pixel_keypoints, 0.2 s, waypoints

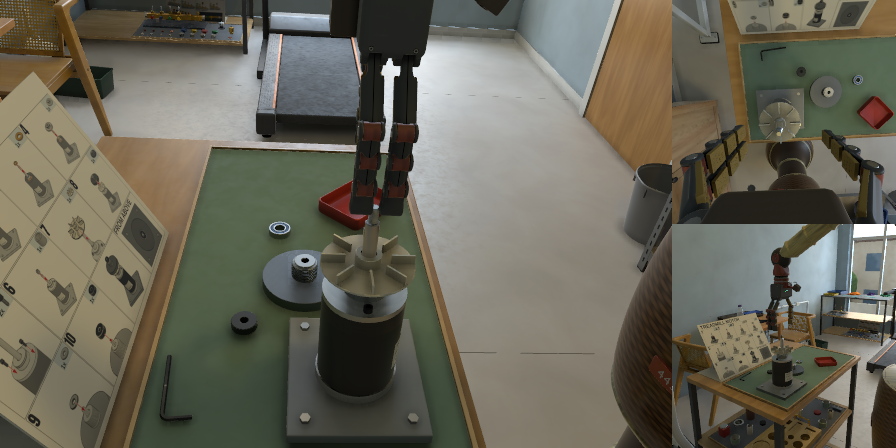R 32 -53 551, -7 81 58, -4 -59 81, 114. Base. Camera 568, 6 -82 -57

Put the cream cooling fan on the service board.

R552233486544484484530373488 B500500500
